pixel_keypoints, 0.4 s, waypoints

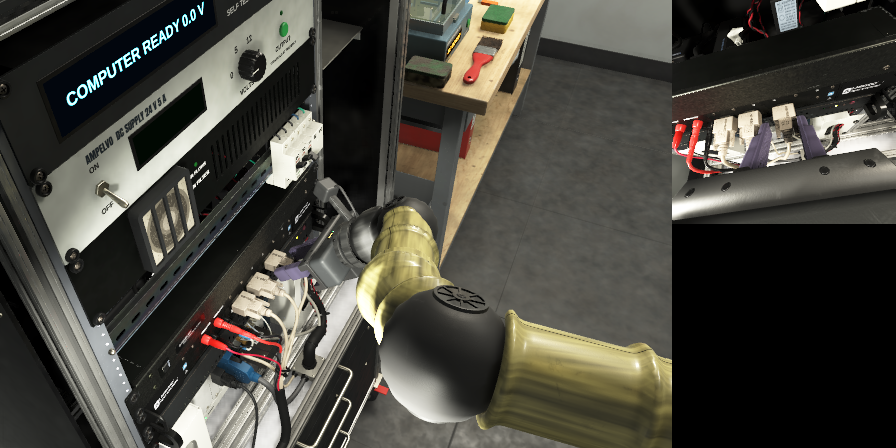R -67 58 913, -70 24 67, 42 -62 66, 37. Camera 966, 0 -72 -69

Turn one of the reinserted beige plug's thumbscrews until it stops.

R511549518447591518462556514
